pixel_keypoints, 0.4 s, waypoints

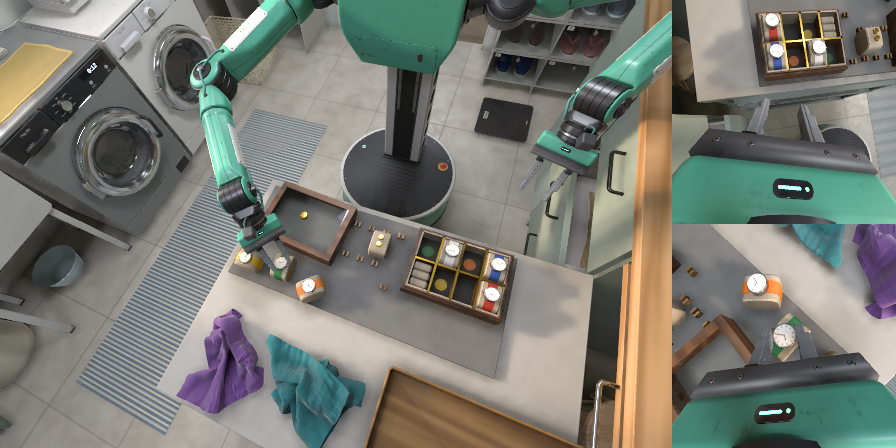R -150 101 863, 41 80 43, -85 51 -14, 34. L 462 -79 749, -26 78 57, -77 -53 36, 43. Camera 884, -12 -44 -89

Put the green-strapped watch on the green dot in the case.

R424484427456535432440550432 L731376502684438501711458501
